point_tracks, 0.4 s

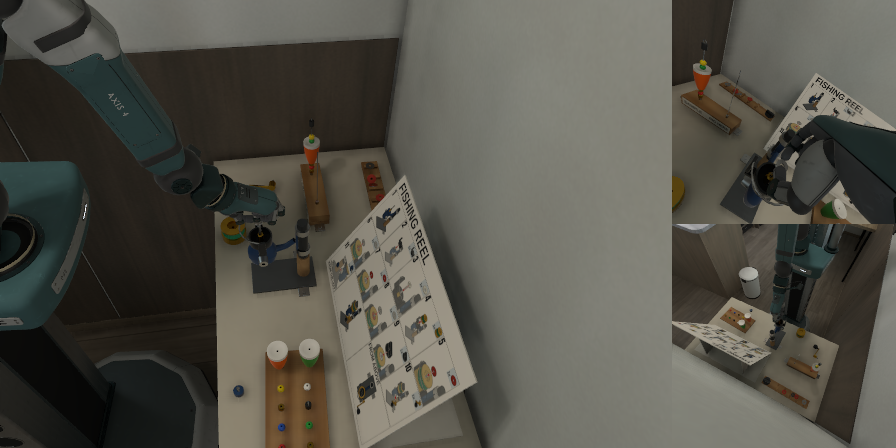R -150 -2 1009, -6 50 87, 99 -7 11, 5, tips 18 32 107, 18 60 109, 7 44 64. Base. Camera 973, 4 -63 -77
0: (253.8, 187.8, 0.905)
1: (251.9, 222.3, 1.008)
2: (264.7, 221.4, 1.011)
3: (0.018, 0.032, 0.107)
4: (0.018, 0.060, 0.109)
5: (0.007, 0.044, 0.064)
base: (0.000, 0.000, 0.000)

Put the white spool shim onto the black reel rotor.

0: (254.8, 189.9, 0.909)
1: (254.1, 223.9, 1.012)
2: (264.3, 223.1, 1.014)
3: (0.018, 0.035, 0.105)
4: (0.019, 0.055, 0.106)
5: (0.007, 0.045, 0.064)
base: (0.000, 0.000, -0.001)
